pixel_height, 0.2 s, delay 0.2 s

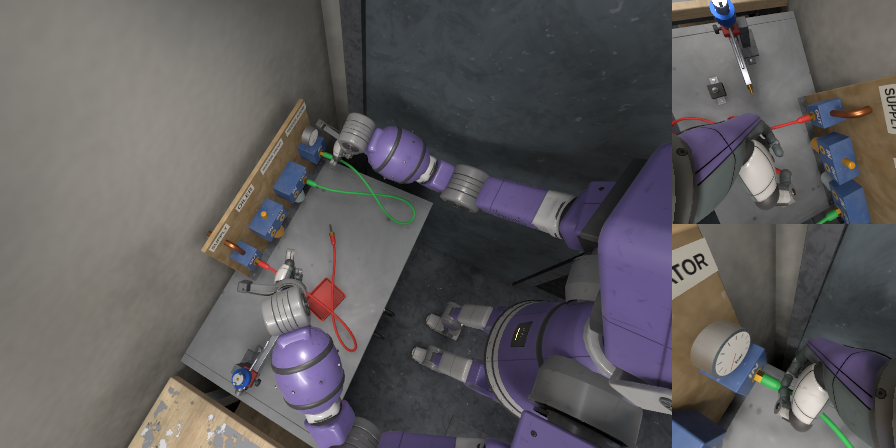R -80 835 498, -47 86 -21, 34 40 85, 0, tips 18 38 107, 19 53 109, 7 45 62, -10 43 56. L -176 745 190, 3 42 91, 28 -87 40, 12, tips 18 -28 106, 17 -66 108, 7 -44 74, -10 -40 66. Base. Camera 971, -9 94 34, 100 9 0

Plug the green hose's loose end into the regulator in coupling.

R331158137500500501501t506532471i509470469m500500500r500500500 L288256225500500500499t500501500i500500500m500500500r500500500 B500500500
